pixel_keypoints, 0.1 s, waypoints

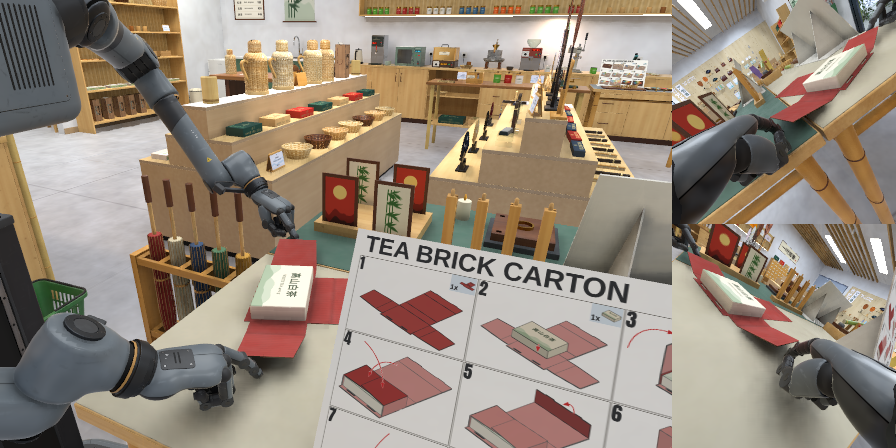R -169 250 607, 17 81 56, 89 -37 27, 0, tips 35 77 94, 30 111 120, 6 40 65, -13 38 60. L -143 42 1082, 15 97 21, -85 1 53, 0, tips 35 -78 94, 30 -110 121, 6 -40 65, -13 -38 59. Base. Camera 473, 1 -92 -40

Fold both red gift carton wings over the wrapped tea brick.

R354678499378762504391750506t500501501i500500500m500500501r500500500 L435454498440524495445524494t501501501i500500500m500500500r500500500 B500500500
